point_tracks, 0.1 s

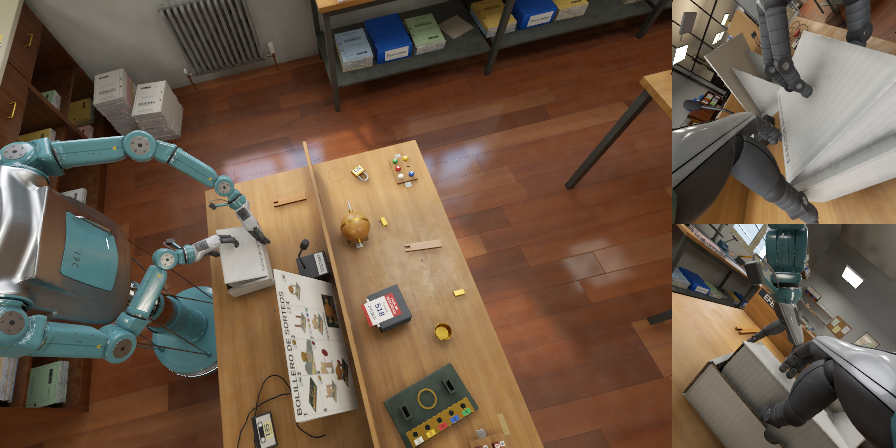R -396 90 1353, 40 26 88, 79 -59 -18, 54, tips 16 13 125, 21 82 125, 4 82 125. L -293 28 1412, 28 41 87, -52 -70 49, 96, tips 15 12 123, 21 -98 126, 4 -107 125. Base. Camera 1311, -10 -45 -89
0: (202.6, 240.5, 1.247)
1: (218.6, 253.5, 1.360)
2: (233.6, 241.8, 1.346)
3: (0.016, 0.013, 0.125)
4: (0.021, 0.082, 0.125)
5: (0.004, 0.082, 0.125)
10: (242.1, 217.2, 1.308)
11: (251.7, 219.8, 1.441)
12: (264.3, 241.5, 1.383)
13: (0.015, 0.012, 0.123)
14: (0.021, -0.098, 0.126)
15: (0.004, -0.107, 0.125)
base: (0.000, 0.000, 0.000)

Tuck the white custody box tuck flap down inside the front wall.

0: (201.6, 241.6, 1.253)
1: (218.1, 253.8, 1.365)
2: (230.5, 244.4, 1.355)
3: (0.016, 0.017, 0.124)
4: (0.021, 0.080, 0.125)
5: (0.004, 0.080, 0.125)
10: (241.8, 217.3, 1.310)
11: (251.4, 219.7, 1.443)
12: (263.8, 241.6, 1.386)
14: (0.023, -0.094, 0.127)
